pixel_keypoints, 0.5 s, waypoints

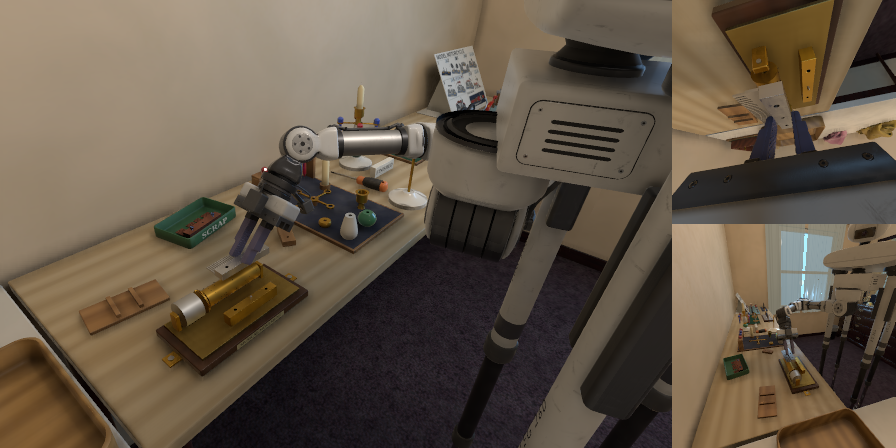R -170 54 721, -45 89 -4, 78 37 -51, 22. Base. Camera 1348, 5 -84 -54

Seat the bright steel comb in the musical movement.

R440471477406557468413564483 B500500500
